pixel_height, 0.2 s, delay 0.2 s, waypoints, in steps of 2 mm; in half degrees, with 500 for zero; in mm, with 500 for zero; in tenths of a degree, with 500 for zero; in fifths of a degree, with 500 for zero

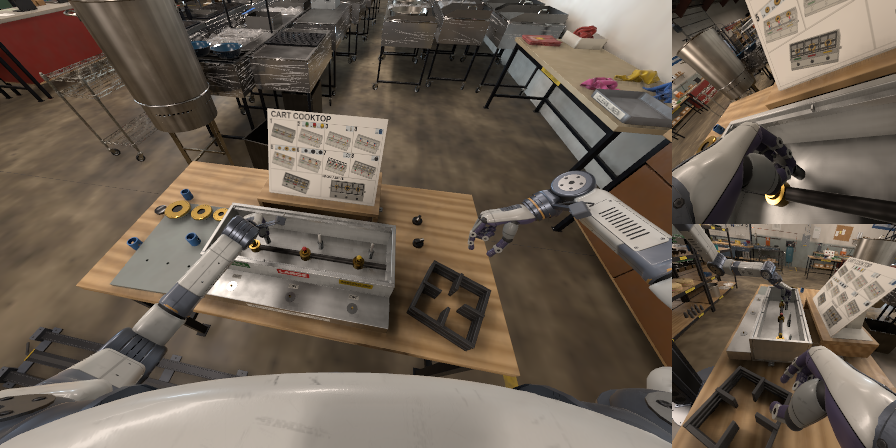R 389 512 317, -23 87 -44, -89 0 46, 17, tips 15 24 124, 15 70 125, 6 43 74, -10 40 66, -21 39 59. L -255 652 465, 5 99 12, 33 9 -94, 0, tips 15 -43 122, 24 -50 124, 4 -47 122, -10 -43 56, -22 -42 51. Base. Head 0 52. Camera 1524, 0 79 62, 100 0 0

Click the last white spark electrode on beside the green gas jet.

R480247506500500500501t500500500i500499500m500500500r500500500l500500499 L264234432500500500500t503480491i497508496m501507496r500501500l500500500 B500500500
